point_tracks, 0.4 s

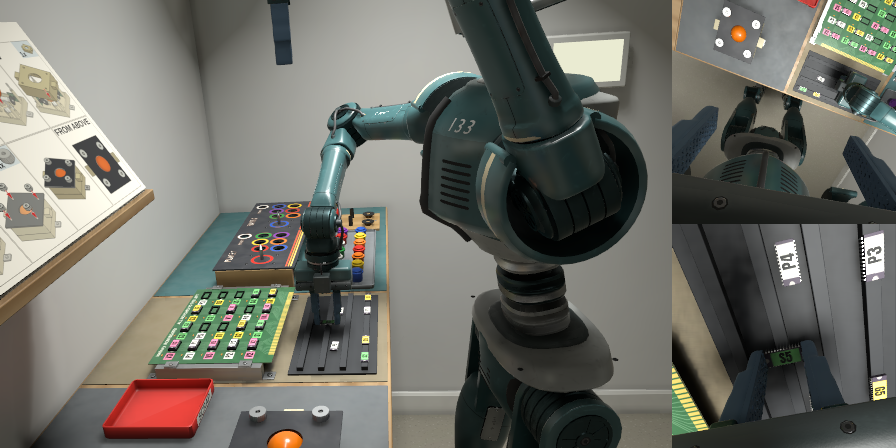R -18 193 1196, 7 94 34, 99 -3 -10, 31. L -71 -236 795, 7 94 34, -7 -34 94, 110. Base. Camera 1482, -7 -94 -34
0: (322.2, 263.3, 1.156)
1: (314.3, 316.7, 1.199)
2: (338.6, 316.3, 1.194)
10: (274.4, -44.2, 0.754)
11: (283.7, 49.0, 0.856)
12: (282.7, 54.4, 0.733)
base: (0.000, 0.000, 0.000)

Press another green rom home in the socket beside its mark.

0: (301.7, 243.2, 1.170)
1: (298.3, 297.8, 1.207)
2: (314.5, 295.4, 1.213)
10: (274.6, -44.2, 0.754)
11: (283.8, 49.0, 0.855)
12: (282.8, 54.4, 0.733)
